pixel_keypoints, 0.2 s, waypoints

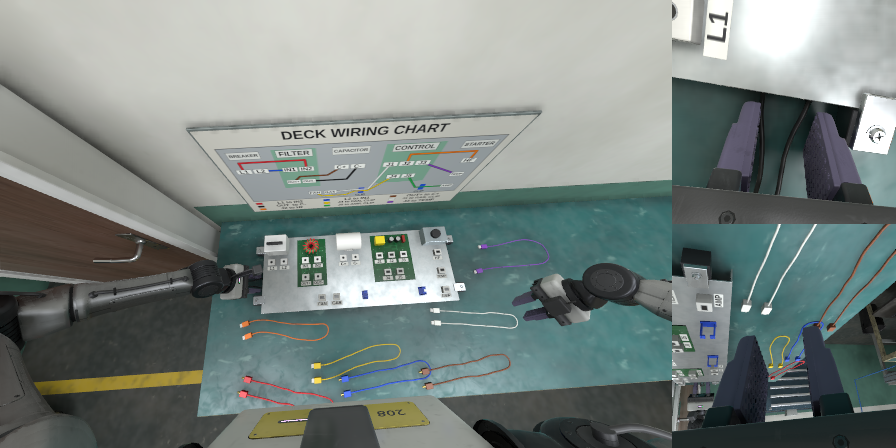R 481 213 572, -44 54 72, 48 82 -31, 28. L -265 194 727, 41 31 86, 7 93 -37, 34. Base. Head -4 69. Camera 767, 0 -36 -93

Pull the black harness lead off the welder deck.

R744600500679609501694636501 L387580506417601503419570507 B500500500
